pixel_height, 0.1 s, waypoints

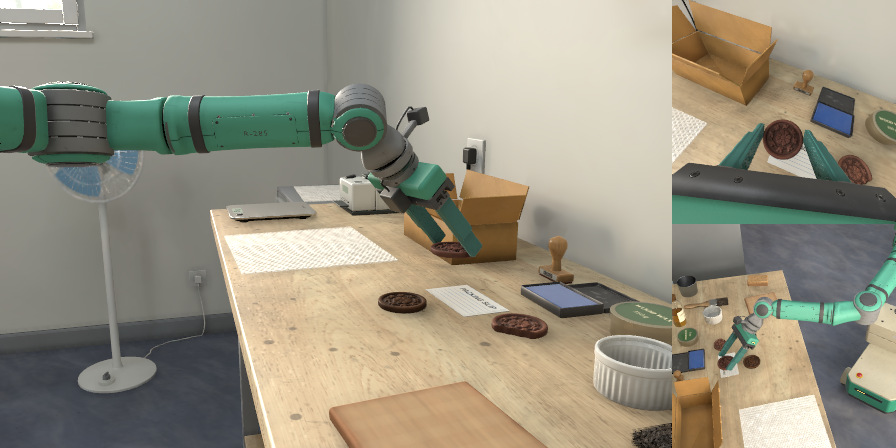R 188 237 931, 57 73 37, 53 0 -85, 72. Camera 323, 0 22 98, 100 1 0

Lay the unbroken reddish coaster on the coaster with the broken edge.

R487254085499512500490
